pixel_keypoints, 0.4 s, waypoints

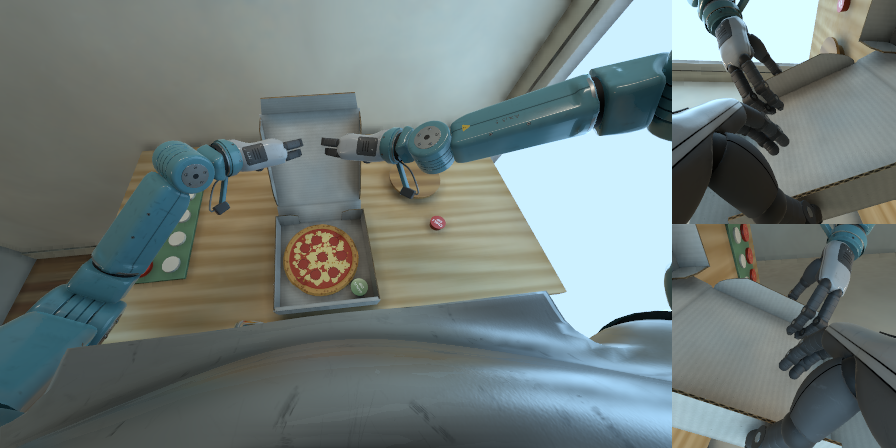R 25 -177 560, -18 -29 94, -98 -7 -21, 71, tips 16 3 124, 21 89 125, 4 89 125. L -133 -164 551, 3 -32 95, -96 24 12, 69, tips 16 -4 124, 21 -89 125, 4 -89 125. Base. Camera 1415, 0 -47 -88

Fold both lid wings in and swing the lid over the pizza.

R540427426528417436498425427t504511500i500500500m500500500 L412441419427427436458429425t503491500i500500500m500500500 B500500500
